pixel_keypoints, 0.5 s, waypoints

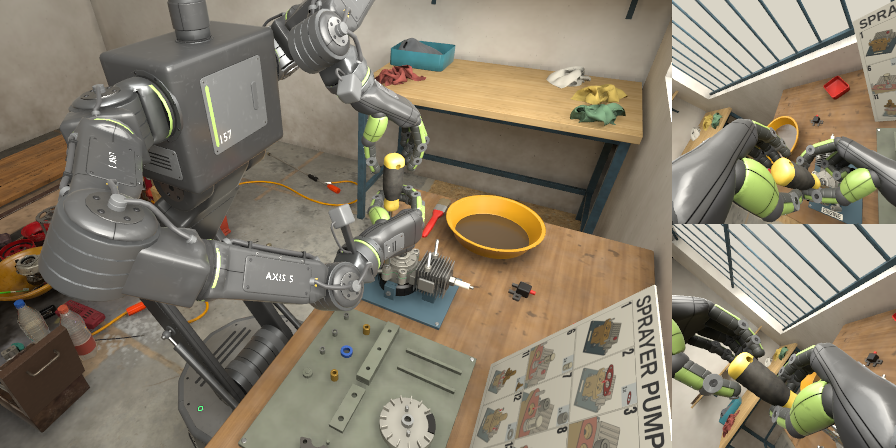R 97 -50 736, -1 -60 80, 100 -8 -4, 17, tips 14 29 124, 23 64 124, 6 60 124, -10 43 56, -22 42 51. L 92 -97 692, 5 77 64, -98 15 -11, 42, tips 15 -18 124, 21 -75 125, 4 -75 125, -12 -76 122, -28 -78 109. Base. Camera 1476, -2 -80 -60

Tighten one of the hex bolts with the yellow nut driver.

R565520500548455499562454500t503526491i499491497m500485493r500499500l501498501 L559302501535413501575405501t500500500i500499500m500499500r500500500l500500500 B500500500
